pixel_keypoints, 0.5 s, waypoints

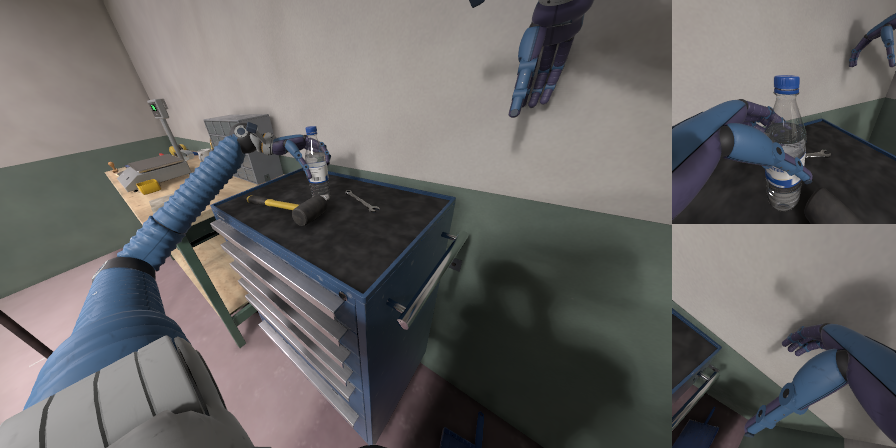R 341 -218 410, 10 84 53, 67 -45 59, 116, tips 15 -27 139, 23 111 142, 6 111 142, -11 111 137. L -57 -171 669, 68 72 -11, -71 62 -33, 60, tips 15 -3 146, 23 -77 142, 5 -79 142, -10 -76 137. Camera 329, -10 -84 -53

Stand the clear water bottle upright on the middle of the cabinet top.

R710192501 L454381511472430518489411509t501479501i499520495m501512496r500506499
